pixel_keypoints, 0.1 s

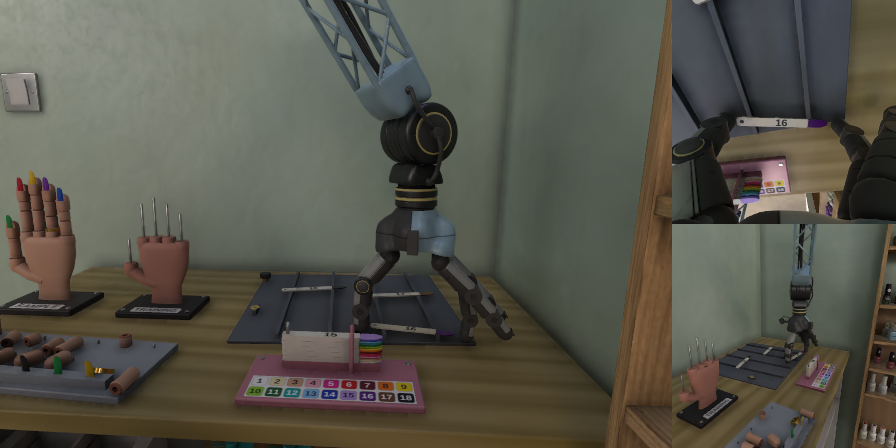R 117 149 611, 1 98 17, 97 3 -24, 133, tips 0 -79 176, 30 125 157, 0 77 178, -30 124 157. Base. Camera 284, 0 -98 -18

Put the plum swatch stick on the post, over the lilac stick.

R577530500529638498625652501t500507502i500501499m500495501r500502498 B500500500
